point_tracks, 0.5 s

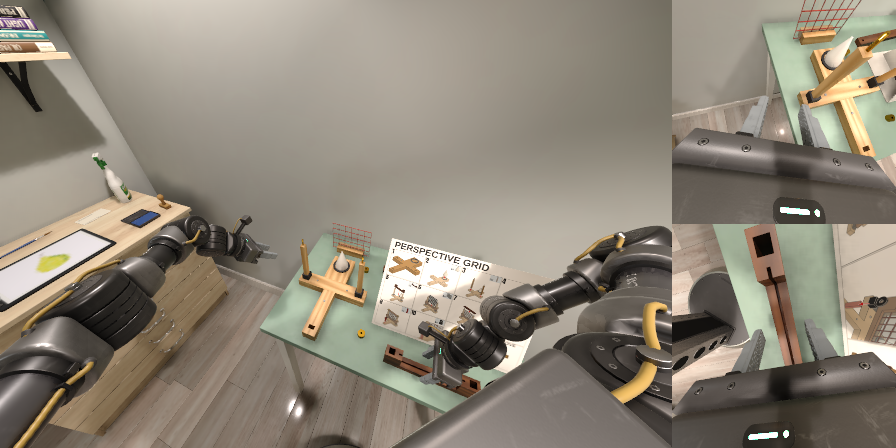R 249 394 616, -25 68 69, 38 -58 72, 56. L -234 97 789, 53 24 81, 67 46 -58, 43. Base. Head -23 39. Camera 1522, 0 -78 -63
0: (452.2, 353.9, 0.534)
1: (424.1, 381.1, 0.589)
2: (426.7, 352.3, 0.644)
10: (238.7, 245.2, 0.691)
11: (273.2, 255.5, 0.771)
12: (264.2, 246.0, 0.807)
base: (0.000, 0.000, 0.000)
head: (-0.398, 0.683)

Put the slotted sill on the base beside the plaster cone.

0: (446.1, 358.1, 0.555)
1: (419.5, 384.0, 0.610)
2: (422.4, 355.9, 0.665)
10: (238.6, 245.1, 0.691)
11: (273.2, 255.5, 0.771)
12: (264.2, 245.9, 0.807)
base: (0.000, 0.000, 0.001)
